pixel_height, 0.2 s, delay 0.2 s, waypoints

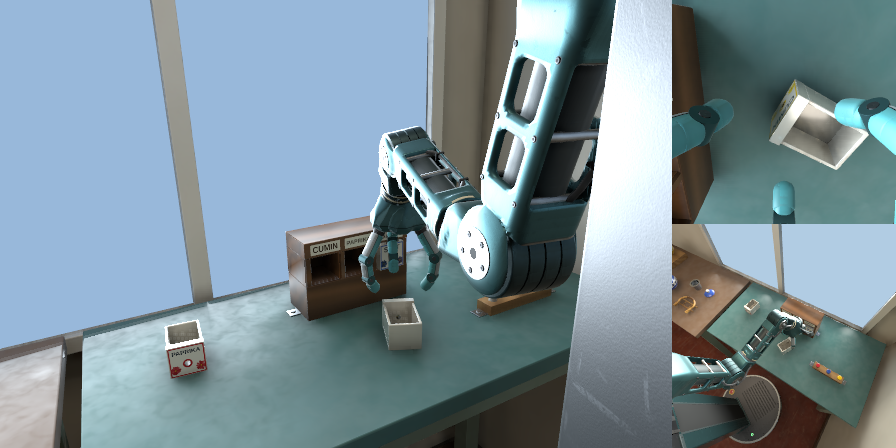R 96 335 748, 0 100 0, 3 0 -100, 83, tips 0 -50 152, 43 25 152, -43 25 152. Base. Camera 430, -1 30 95, 100 4 0

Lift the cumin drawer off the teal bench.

R397281085500501501499t500500500i499499500m500500500 B500500500
